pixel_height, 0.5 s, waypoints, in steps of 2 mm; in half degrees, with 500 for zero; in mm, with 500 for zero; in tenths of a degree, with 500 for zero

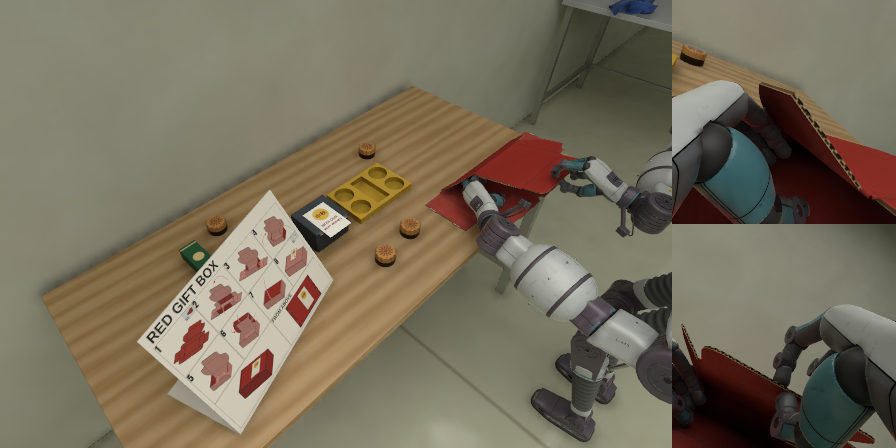R 597 816 945, -60 50 62, -34 -86 37, 0, tips 25 49 134, 36 71 138, 9 56 79. L 436 894 980, 55 46 70, 69 21 -69, 49, tips 25 -23 153, 29 -92 155, 7 -93 155. Base. Camera 1697, -3 72 69, 100 4 0

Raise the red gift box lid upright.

R538142482481499480500t502514491i494485490m500500500 L487193394498499504506t472505497i502495500m495504498 B500500500
